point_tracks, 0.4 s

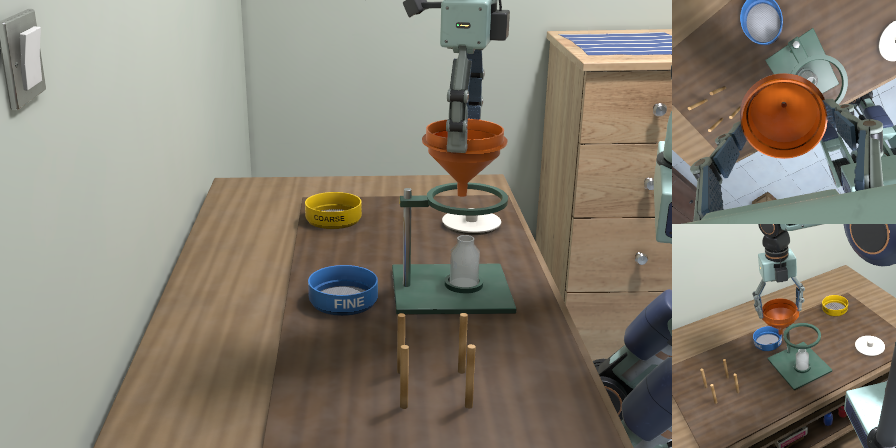R 179 -130 1215, 2 93 38, 30 -37 88, 106. Base. Camera 637, -2 -92 -38
0: (467.4, 42.7, 1.169)
1: (455.6, 142.5, 1.159)
2: (471.3, 117.7, 1.270)
base: (0.000, 0.000, 0.000)

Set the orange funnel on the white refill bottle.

0: (472.1, 67.4, 1.246)
1: (461.6, 160.8, 1.239)
2: (475.5, 136.4, 1.345)
